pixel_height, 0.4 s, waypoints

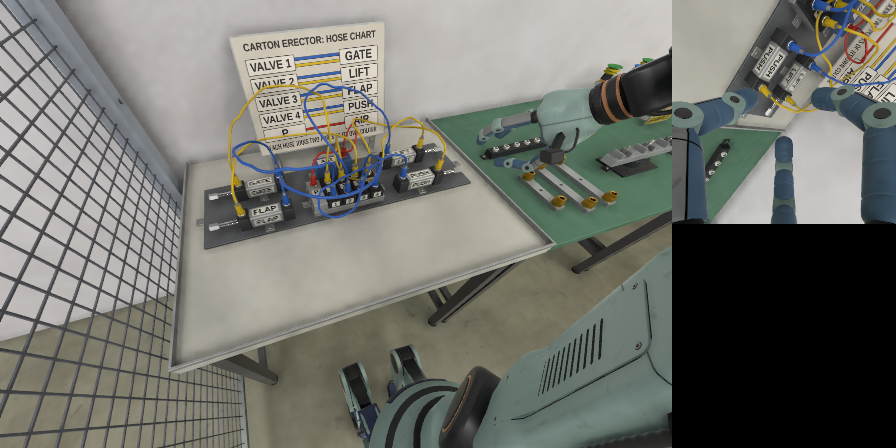R 319 292 418, -38 78 50, -34 -62 71, 52, tips 0 -34 147, 30 17 146, -30 17 147. Base. Head -17 53. Camera 553, 0 80 60, 100 0 0

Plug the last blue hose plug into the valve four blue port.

R510143266500500500499t500500500i500500500m500500500 B500500500
